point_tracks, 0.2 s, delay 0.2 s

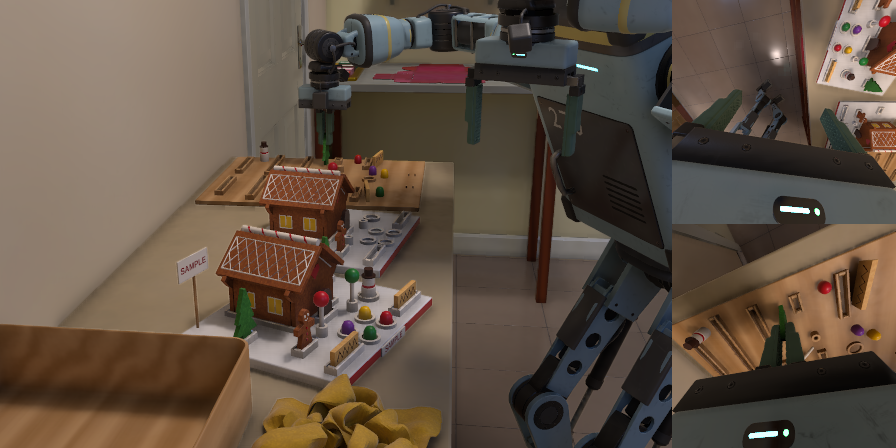R -24 -194 1807, 1 94 34, 96 8 -25, 7. L 227 -105 979, 1 94 34, -85 -17 50, 110. Base. Camera 501, -1 -94 -34
0: (323.7, 85.4, 1.766)
1: (318.9, 137.6, 1.811)
2: (330.3, 138.2, 1.804)
10: (525.8, 39.5, 0.938)
11: (469.6, 132.4, 1.011)
12: (571.4, 144.7, 0.946)
base: (0.000, 0.000, 0.000)

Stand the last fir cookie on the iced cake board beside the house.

0: (317.8, 73.5, 1.728)
1: (312.9, 127.1, 1.772)
2: (324.9, 127.7, 1.765)
